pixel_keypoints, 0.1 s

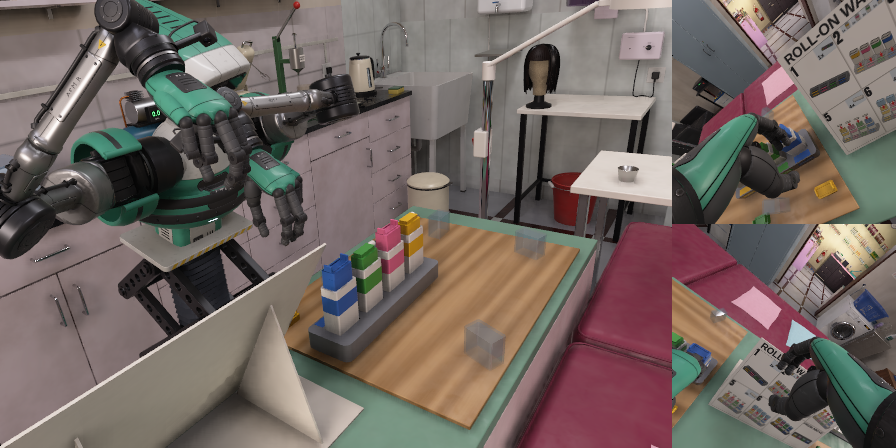R -151 -65 640, 9 91 40, 79 18 -59, 38, tips 15 20 125, 24 73 125, 6 73 126, -10 41 66, -21 39 59. L -99 14 815, 9 92 39, -80 -17 58, 39, tips 15 -20 124, 24 -73 125, 6 -74 125, -10 -41 66, -22 -39 60. Base. Camera 546, -9 -91 -40

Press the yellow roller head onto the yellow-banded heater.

R367284499373422498399429502t500500500m500500500r500500500l500499501 L430409500427507501455517498t500500500i500500500m500500500r500500500l500500500 B455484501
